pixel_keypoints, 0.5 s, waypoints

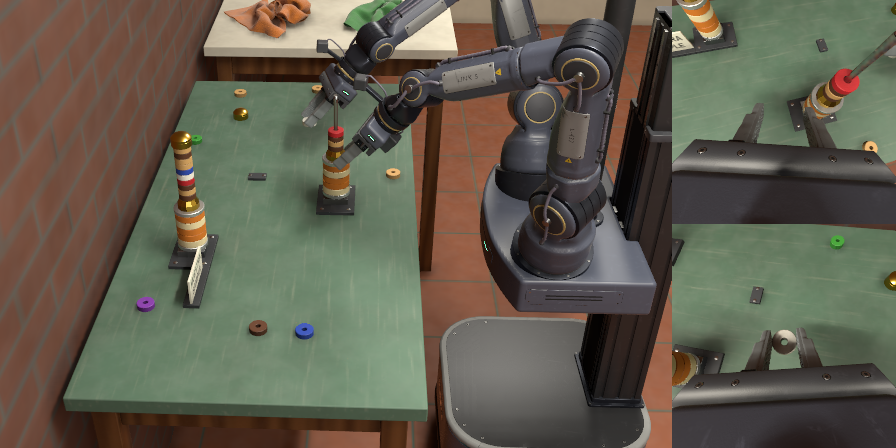R -60 -240 1958, -65 69 30, -21 -55 81, 31. L 20 -134 1701, -61 49 62, 36 -52 77, 51. Base. Camera 1760, 0 -83 -56

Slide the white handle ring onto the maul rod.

R525209412489279411486273399 L531446440485495427488528422 B500500500
